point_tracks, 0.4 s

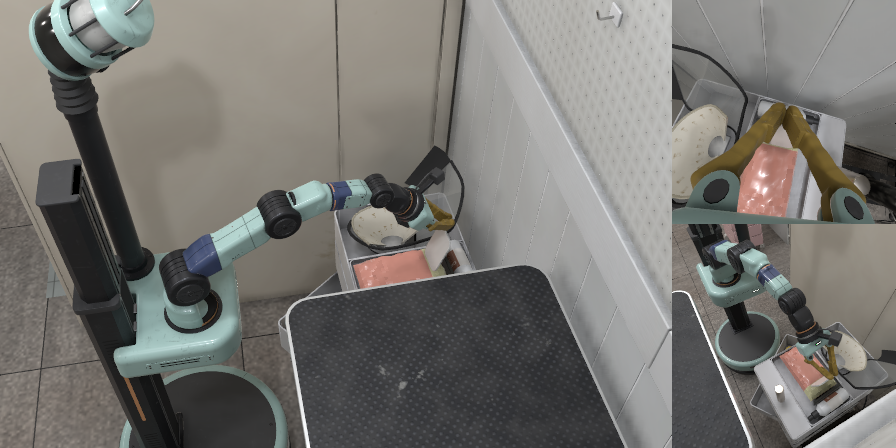R 236 -6 1686, 69 26 68, 28 77 -58, 0. Camera 2021, -2 -66 -75
0: (409.8, 204.8, 1.605)
1: (442.9, 216.8, 1.692)
2: (446.2, 223.9, 1.680)

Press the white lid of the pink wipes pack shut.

0: (420.7, 217.8, 1.642)
1: (457.5, 224.2, 1.721)
2: (461.0, 231.1, 1.709)
